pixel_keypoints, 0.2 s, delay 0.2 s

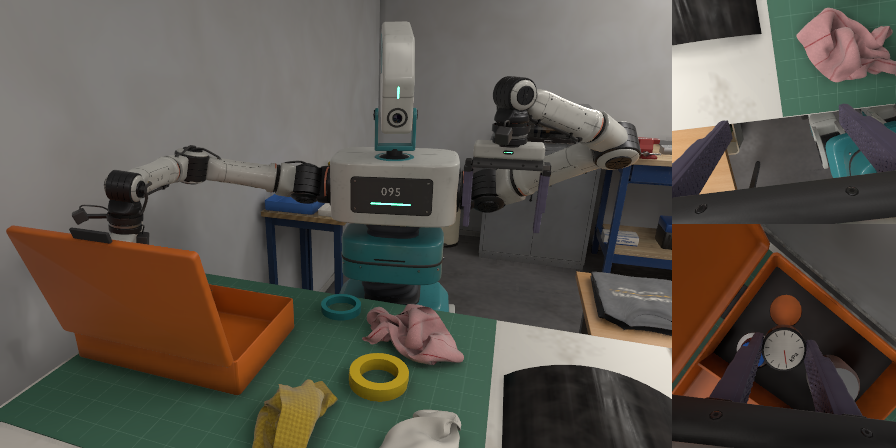R -458 167 1065, -13 94 32, -17 -34 93, 48. L 340 -3 1008, 2 94 35, -95 -10 30, 126. Base. Camera 629, -1 -94 -34

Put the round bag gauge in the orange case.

R282546500279631505286612496 B500500500
